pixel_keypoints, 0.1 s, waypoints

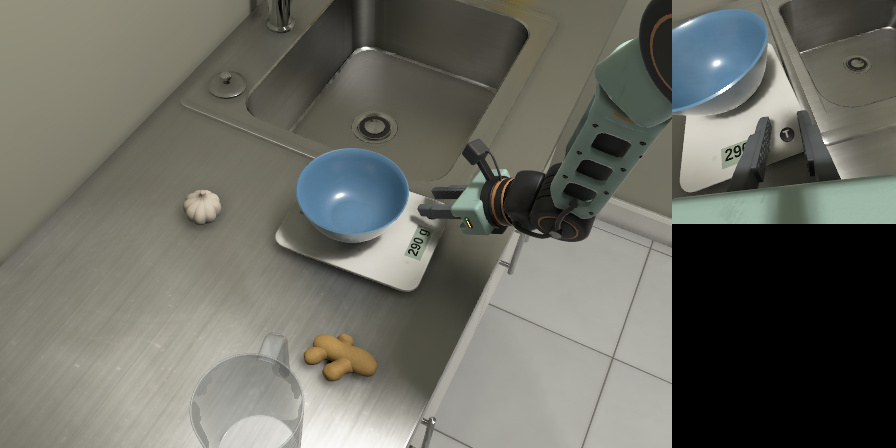R 131 -33 1080, -67 -3 75, 58 -64 50, 29. Camera 875, 0 -61 -79

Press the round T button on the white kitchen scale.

R654474509583479515591466502
